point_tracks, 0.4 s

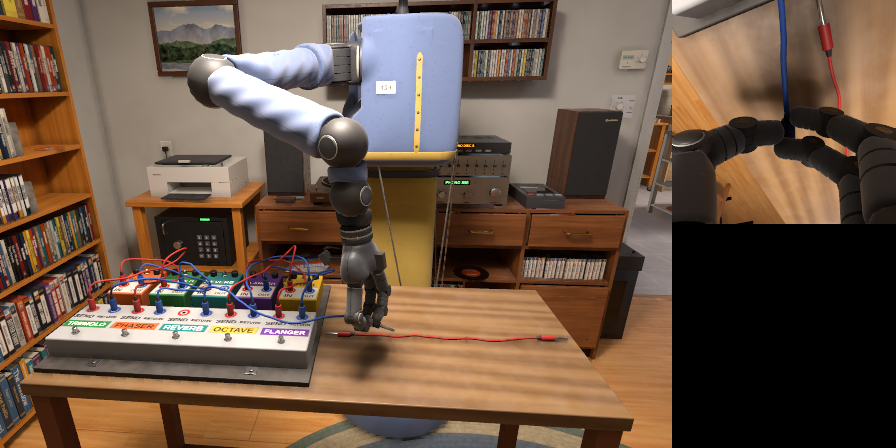R 68 198 811, 16 95 28, 45 -32 83, 0, tips 0 -12 157, 15 14 162, -15 1 155. Base. Camera 537, -1 -95 -33
0: (360.7, 267.1, 0.778)
1: (367.2, 324.9, 0.802)
2: (371.0, 319.7, 0.819)
3: (0.000, -0.012, 0.157)
4: (0.015, 0.014, 0.162)
5: (-0.015, 0.001, 0.155)
base: (0.000, 0.000, 0.000)

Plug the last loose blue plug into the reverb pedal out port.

0: (344.9, 222.6, 0.762)
1: (357.3, 282.5, 0.785)
2: (365.4, 278.2, 0.794)
3: (0.000, 0.002, 0.149)
4: (0.015, -0.004, 0.153)
5: (-0.015, -0.004, 0.154)
